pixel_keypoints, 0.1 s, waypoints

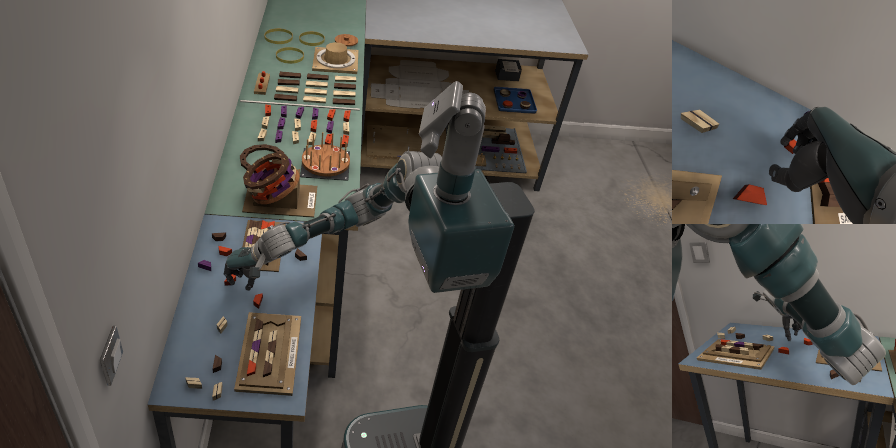R -269 167 1856, -8 73 68, -94 -29 20, 19, tips 15 23 124, 15 71 125, 7 43 74, -10 40 66, -22 40 59. Base. Camera 1433, 5 -74 -67

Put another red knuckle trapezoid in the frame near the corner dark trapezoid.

R394531524403579522389570524t500500500i500500500m500500500r500500499l501499501 B500501500
